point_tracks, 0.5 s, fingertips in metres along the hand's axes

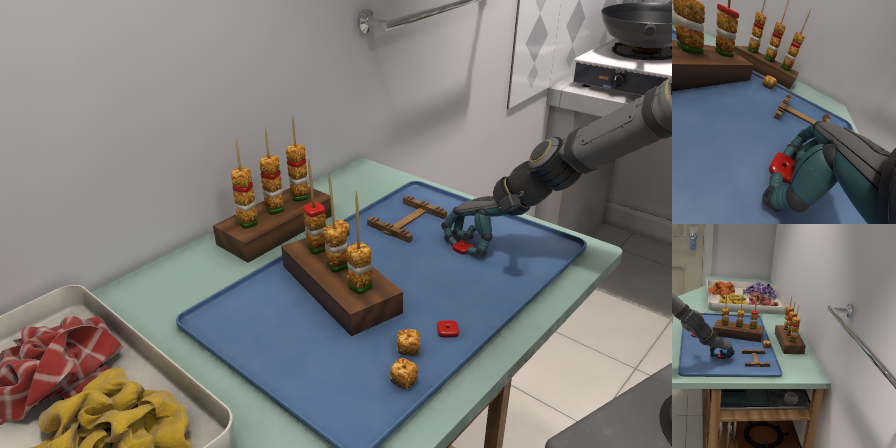R 210 46 1030, -22 93 30, -64 -37 67, 13, tips 15 20 90, 14 56 91, 5 36 58. Base. Camera 578, -5 -86 -51
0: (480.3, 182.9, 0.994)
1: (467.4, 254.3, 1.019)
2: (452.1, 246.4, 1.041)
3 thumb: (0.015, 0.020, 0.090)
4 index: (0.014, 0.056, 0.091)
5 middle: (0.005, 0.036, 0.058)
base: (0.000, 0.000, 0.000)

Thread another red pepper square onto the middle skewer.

0: (465.2, 157.0, 0.962)
1: (452.1, 231.2, 0.987)
2: (438.2, 224.4, 1.008)
3 thumb: (0.014, 0.021, 0.090)
4 index: (0.015, 0.052, 0.091)
5 middle: (0.005, 0.037, 0.054)
